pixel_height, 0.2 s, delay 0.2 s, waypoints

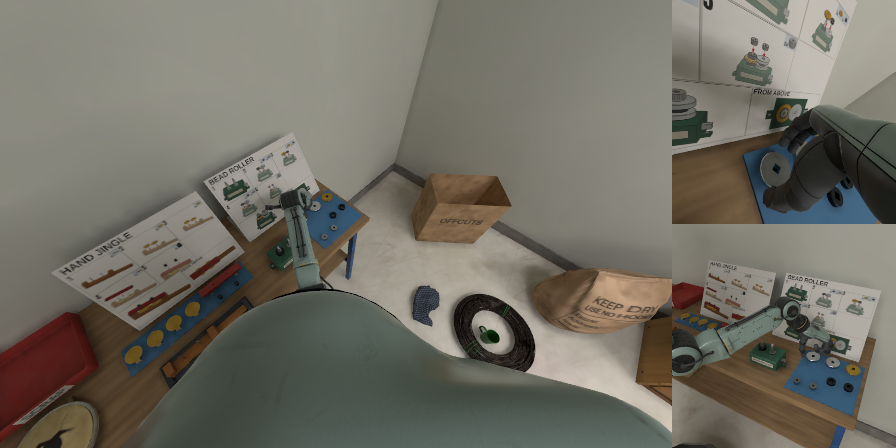R -157 807 612, 0 100 -1, 8 1 100, 67, tips 19 13 149, 31 99 150, 9 99 150, -14 49 80. Camera 841, 0 82 57, 100 0 0

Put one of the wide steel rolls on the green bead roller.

R301215015500500500501t500500500i500500500m500500500r500500499
